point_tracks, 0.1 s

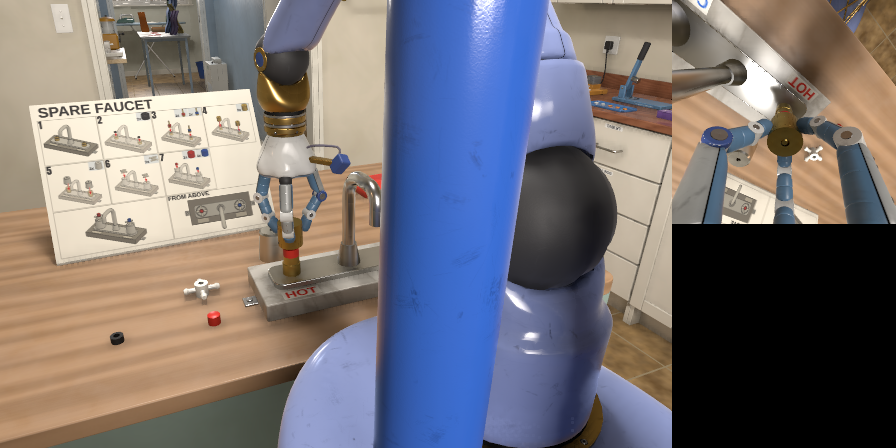R -72 4 790, 1 91 42, -85 22 -47, 32, tips 0 -23 146, 22 12 147, -20 12 147. Base. Camera 1290, -1 -91 -41
0: (285.3, 150.7, 0.740)
1: (303.6, 221.8, 0.802)
2: (273.7, 229.3, 0.778)
3: (0.000, -0.023, 0.146)
4: (0.022, 0.012, 0.147)
5: (-0.020, 0.012, 0.147)
base: (0.000, 0.000, 0.000)

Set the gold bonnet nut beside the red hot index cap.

0: (284.4, 129.2, 0.726)
1: (298.9, 204.3, 0.785)
2: (277.2, 209.3, 0.767)
3: (0.000, -0.011, 0.141)
4: (0.003, 0.003, 0.138)
5: (-0.004, 0.003, 0.139)
